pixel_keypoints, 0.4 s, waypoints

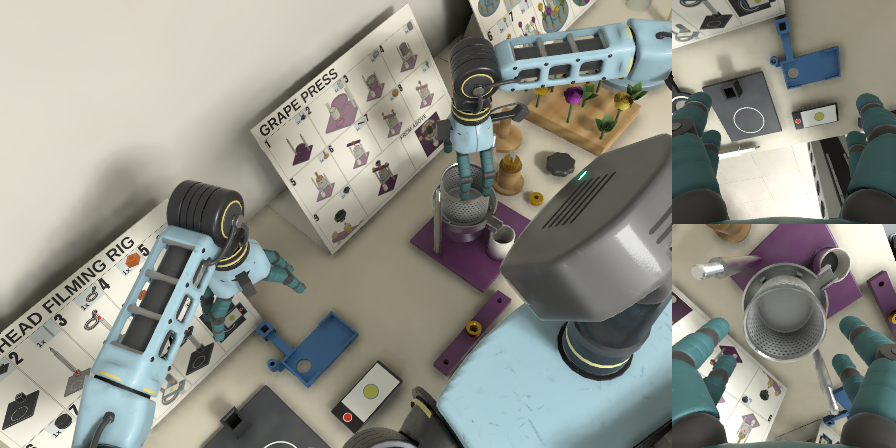R 224 -97 1034, 13 55 83, 15 81 -56, 88, tips 18 -52 131, 19 53 131, -19 52 131, -19 -52 131. L -119 110 871, 13 56 82, 85 -49 20, 112, tips 19 66 131, 19 -66 131, -19 -66 131, -19 66 131. Base. Camera 1014, -13 -55 -82

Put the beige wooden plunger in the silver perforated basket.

R660269506647325497651373516t500519500i500483500m500482500r500518500 L394549500 B500500500
